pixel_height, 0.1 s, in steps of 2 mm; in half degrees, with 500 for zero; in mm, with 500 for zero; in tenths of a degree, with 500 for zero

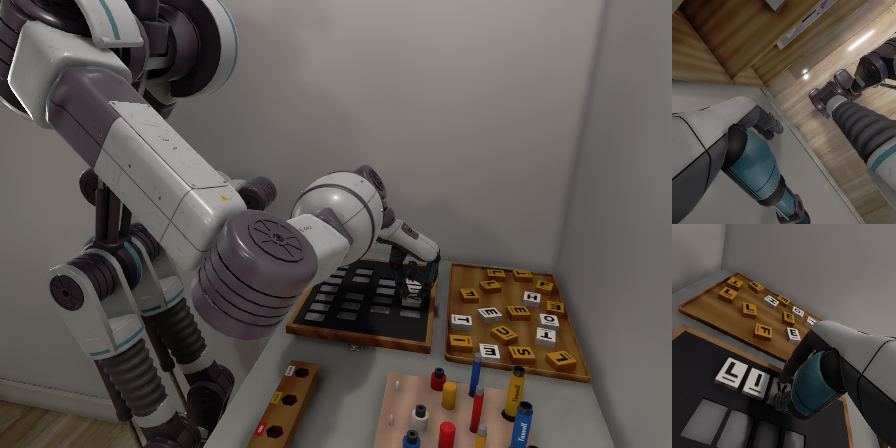R 171 506 912, 2 100 6, 95 0 -31, 6, tips 20 40 153, 25 76 155, 9 55 79. L -291 606 1173, -73 63 27, -62 -78 12, 119, tips 21 14 152, 30 -130 154, 6 -130 154. Base. Camera 1374, 0 36 93, 100 -1 0

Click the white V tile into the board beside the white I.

R412294428500500500494t503517494i502483494m500499501 L226273384t500500500m500500500 B500500500
